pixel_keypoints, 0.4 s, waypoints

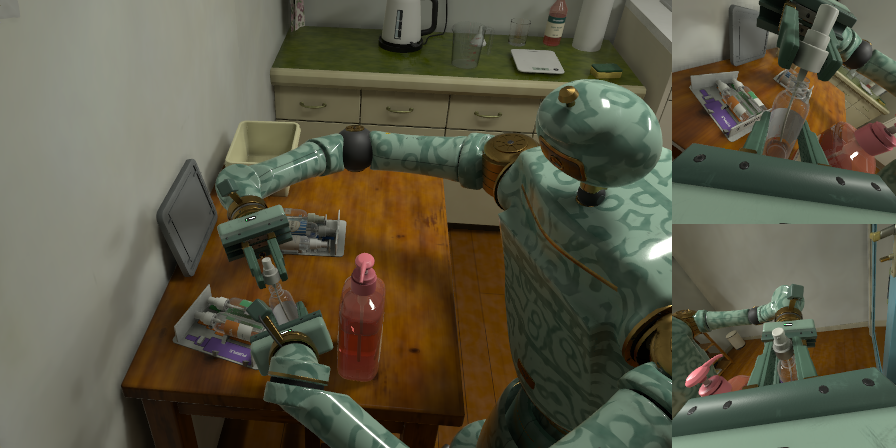R -100 80 918, 34 68 -65, -93 32 -16, 25. L -78 147 961, -14 -28 95, 93 -36 3, 37. Base. Camera 1618, 1 -80 -60

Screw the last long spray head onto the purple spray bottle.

R419503505450578506425588505 L456687500466626500436643500 B500500500
